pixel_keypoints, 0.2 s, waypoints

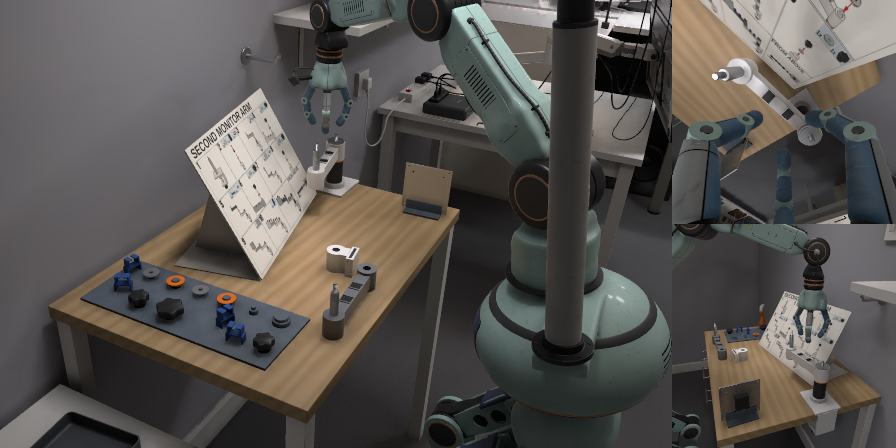R -24 -243 1576, -5 87 49, 2 -48 87, 55, tips 0 -36 147, 31 18 147, -31 18 146. Base. Camera 1529, 5 -88 -48

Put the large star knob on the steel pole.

R475282437481369439467351437t500500500i500500500m501499500 B500500500
